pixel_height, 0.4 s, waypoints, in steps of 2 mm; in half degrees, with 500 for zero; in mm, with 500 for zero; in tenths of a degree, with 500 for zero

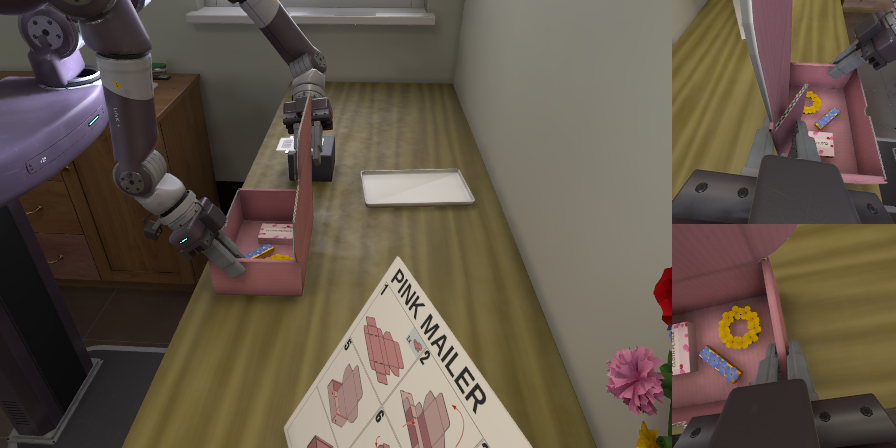R -177 535 649, 58 82 -4, -7 0 -100, 13. L -58 431 857, 2 57 -82, -99 15 8, 23. Base. Camera 1383, 0 57 82, 100 1 0

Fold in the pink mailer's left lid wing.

R237267422500500500487 L307157476500500500477 B500500500
